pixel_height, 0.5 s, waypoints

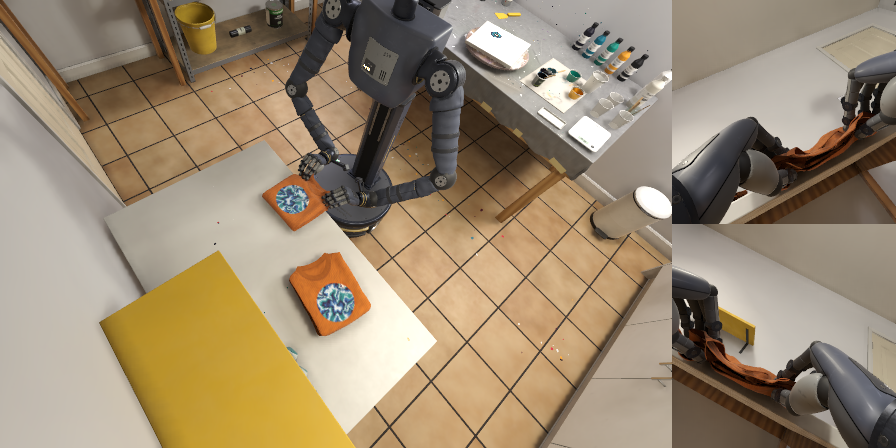R 17 1033 728, -55 21 -81, -12 -98 -17, 1, tips 17 37 125, 22 53 126, 8 53 127, -13 48 122, -28 49 109. L 97 1033 631, -93 21 -30, 20 98 6, 4, tips 15 -32 125, 22 -51 126, 2 -49 127, -13 -48 122, -28 -49 109. Base. Camera 1040, 12 89 45, 99 -13 0

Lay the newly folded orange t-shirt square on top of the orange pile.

R305175018505500495499t503541478i496475488m497486492r500499500l500500500 L324197017505500496496t506457478i497524488m504514492r500500500l500499500 B500500500
